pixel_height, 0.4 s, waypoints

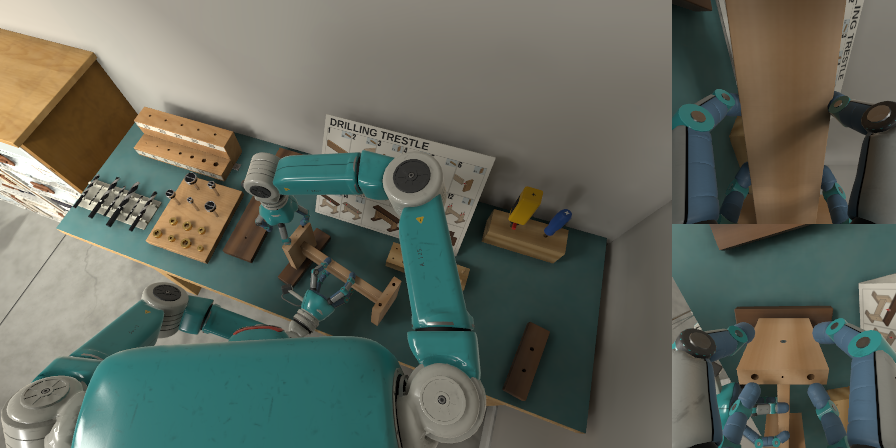R -176 835 407, 1 100 0, 99 -1 15, 66, tips 0 -40 123, 39 0 124, 0 40 123, -39 0 123. L -52 930 314, 57 2 82, -56 -72 40, 78, tips 0 48 122, 44 0 122, 0 -44 122, -49 0 122. Base. Camera 1025, -6 90 44, 100 7 0

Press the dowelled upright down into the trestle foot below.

R286226180500500500501t500500500i500500500m500500500r500500500 L339273096500500499485t500455482i441497463m503558462r560497467 B500500500
